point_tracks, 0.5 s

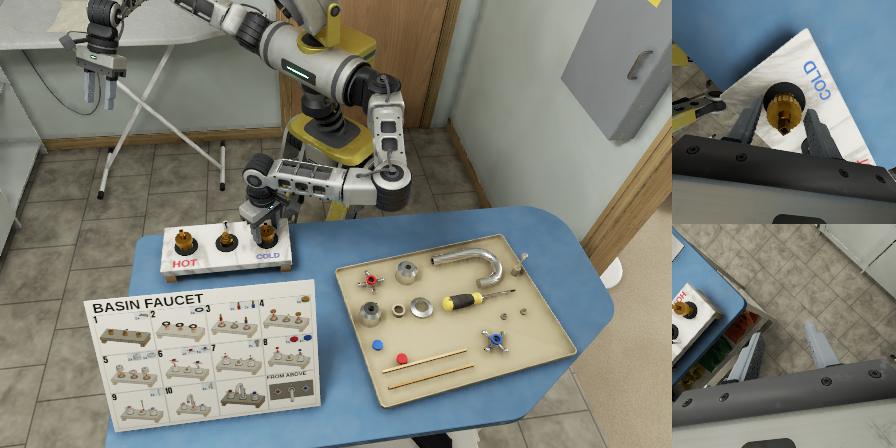R -591 -307 1195, -24 89 38, -90 -35 25, 52. L -176 18 1209, -4 64 76, -64 58 -52, 53. Base. Camera 1040, 5 -64 -76
0: (101.0, 50.6, 1.149)
1: (109.6, 104.3, 1.186)
2: (87.2, 95.9, 1.204)
10: (261.7, 197.5, 1.118)
11: (255.0, 238.5, 1.190)
12: (275.6, 221.7, 1.228)
base: (0.000, 0.000, 0.000)

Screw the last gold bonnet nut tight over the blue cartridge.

0: (100.9, 50.6, 1.149)
1: (109.5, 104.3, 1.186)
2: (87.1, 96.0, 1.204)
10: (261.7, 197.4, 1.117)
11: (258.3, 236.0, 1.195)
12: (272.3, 224.1, 1.222)
